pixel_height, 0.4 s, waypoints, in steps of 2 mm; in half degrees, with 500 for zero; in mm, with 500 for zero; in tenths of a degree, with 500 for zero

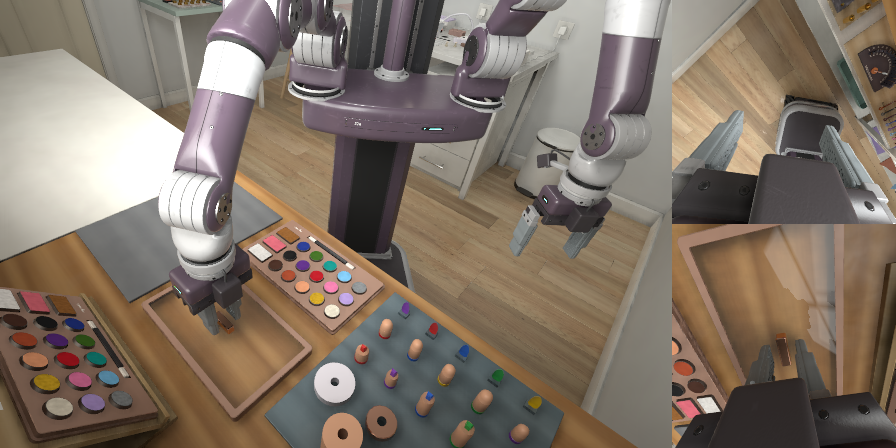R -138 490 336, 0 100 1, -68 1 -73, 28. L 416 440 481, 0 100 0, -100 0 -2, 94. Base. Camera 1265, 5 65 76, 100 -8 0

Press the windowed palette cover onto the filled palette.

R221317385500500500500 L543247412500500500500 B500500500
